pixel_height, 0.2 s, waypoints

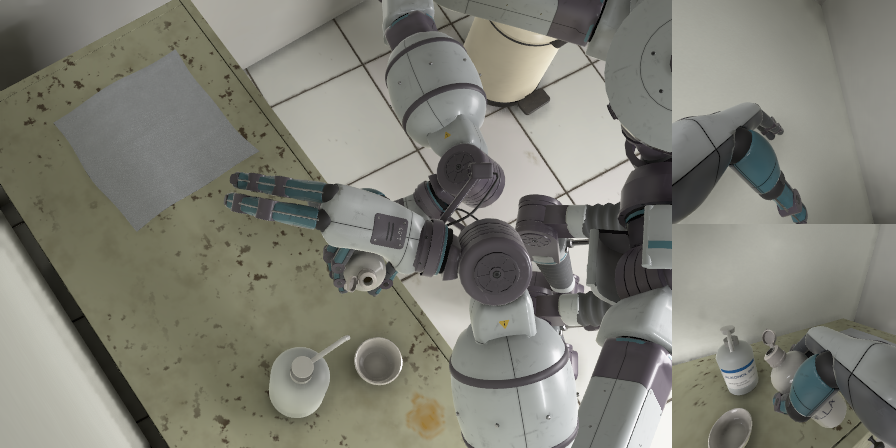R 161 1436 437, -18 81 -55, -98 -13 13, 27, tips 22 32 151, 30 80 153, 6 79 153. L 27 1020 413, -74 55 38, 64 74 20, 119, tips 21 14 152, 30 -128 154, 6 -130 155. Camera 1565, 8 93 35, 100 -9 0

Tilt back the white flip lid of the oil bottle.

R371300111519502501485t504524494i500483495m500492497 L282195546500500500499t500500500i500499499m500500500
